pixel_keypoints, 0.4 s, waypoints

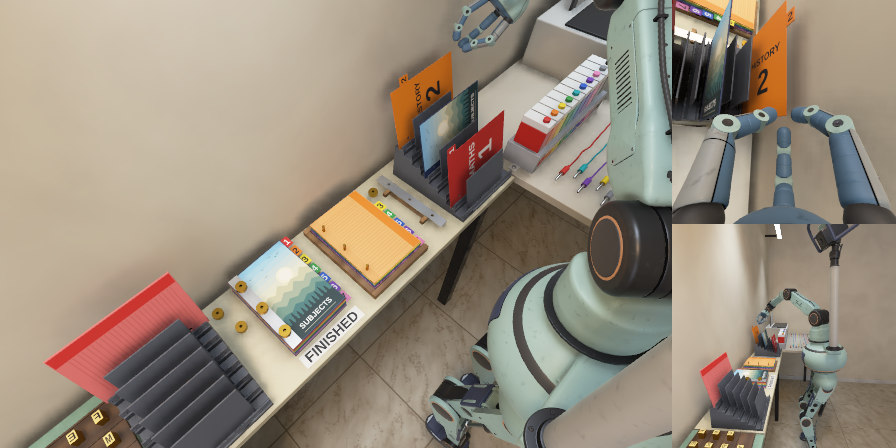R 292 -418 911, -69 55 47, -37 -82 43, 20, tips 0 -18 147, 15 9 147, -15 9 147. Base. Camera 803, -6 -57 -82

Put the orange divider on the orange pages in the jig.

R670163519630236521619217521t500500501i500499499m500500500 B500500500
